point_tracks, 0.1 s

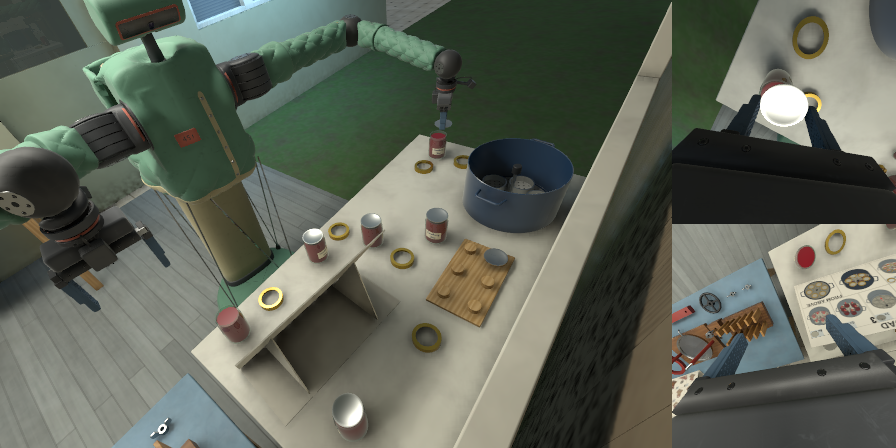R -346 95 572, 14 70 70, 74 -54 40, 110. L 403 -386 1281, 14 70 70, -29 70 -65, 63. Base. Camera 1621, -14 -70 -70
0: (81.0, 230.3, 0.488)
1: (88.4, 304.2, 0.546)
2: (164.7, 256.9, 0.597)
10: (444.9, 89.2, 1.197)
11: (441.4, 126.1, 1.254)
12: (443.2, 114.9, 1.308)
base: (0.000, 0.000, 0.000)

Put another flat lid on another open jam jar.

0: (81.0, 230.3, 0.488)
1: (88.5, 304.2, 0.546)
2: (164.7, 256.9, 0.597)
10: (444.2, 88.3, 1.206)
11: (440.8, 124.7, 1.264)
12: (442.5, 114.1, 1.315)
